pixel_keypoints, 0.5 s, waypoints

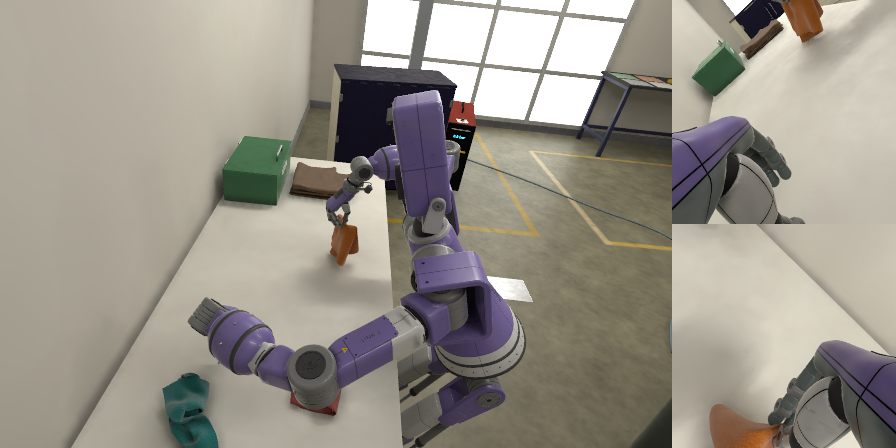R 16 3 1519, 14 81 57, -97 23 -9, 2, tips 8 32 125, 21 46 124, 3 50 127, -13 47 121. L -288 310 1140, -16 81 57, -11 56 -82, 40, tips 15 -19 124, 21 -74 125, 4 -75 125, -12 -75 122. Base. Camera 991, 9 -83 -54

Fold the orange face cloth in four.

R510449549518490542516491545t511541481i497481490m503485492r500501500 L394623500389681503395658497t500501500i501500500m500500500r499500500 B500500500
